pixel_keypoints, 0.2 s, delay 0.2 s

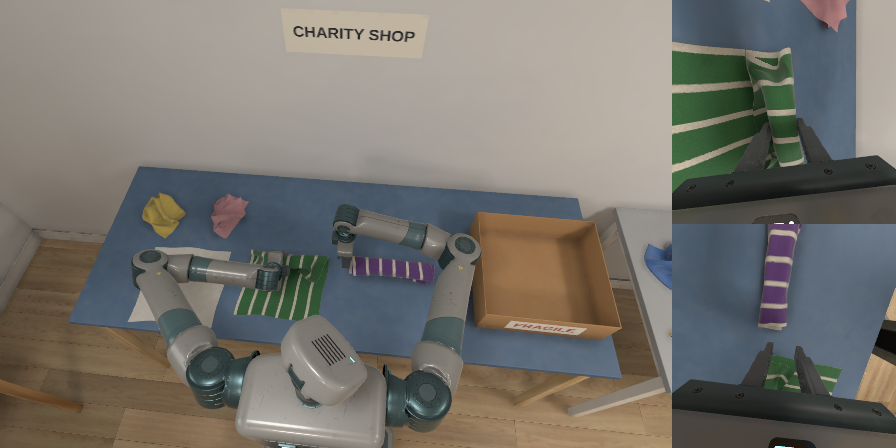R 36 121 1442, 2 53 85, -11 85 -52, 40. L -195 140 1546, 7 -11 99, 7 -99 -11, 47. Base. Camera 2245, -2 -53 -85

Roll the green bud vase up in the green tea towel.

R509525500 L440576509447543500447564508 B500500500
